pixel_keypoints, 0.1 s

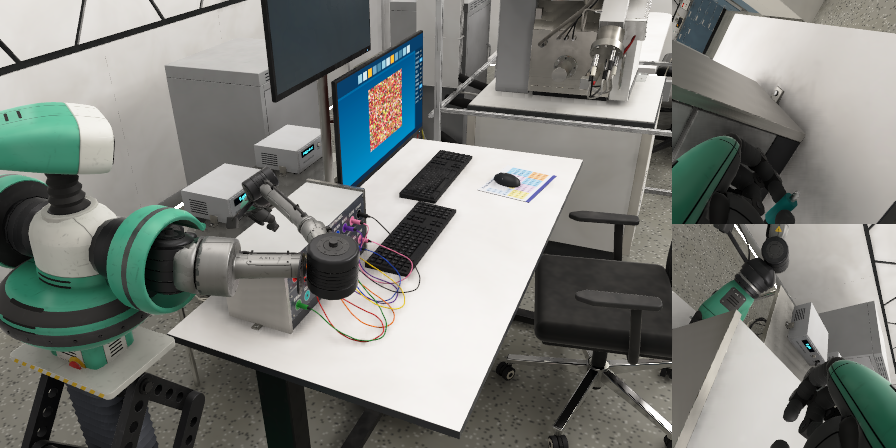R -169 7 1564, 40 58 71, -71 -29 65, 8, tips 18 31 106, 18 64 108, 7 44 74, -10 40 66, -21 39 60. L -324 194 1777, 24 71 66, -78 -27 57, 0, tips 18 -35 106, 18 -57 108, 6 -44 63, -10 -41 56, -22 -41 51. Base. Camera 1031, -6 -88 -48

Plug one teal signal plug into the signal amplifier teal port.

R408459500437506498427499502t500500500i500500500m500500500r500500500l499500500 L369559498384599497386602500t502487493i503513492m500499499r500499499l501501501 B500500500
